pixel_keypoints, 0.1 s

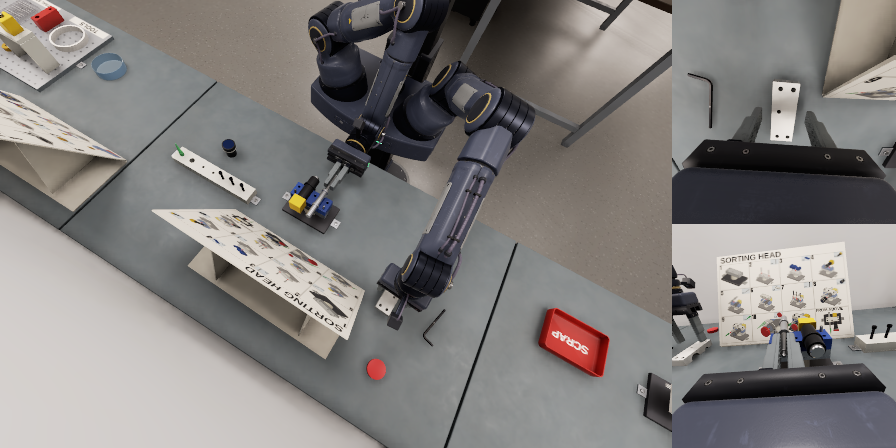R -14 -106 804, -50 78 -37, -86 -49 13, 8. L 143 175 755, -9 38 92, -82 -55 15, 62. Base. Camera 1648, 9 -39 -92

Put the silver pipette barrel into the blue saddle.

R516392502497442503490437501 L571589500 B500500500
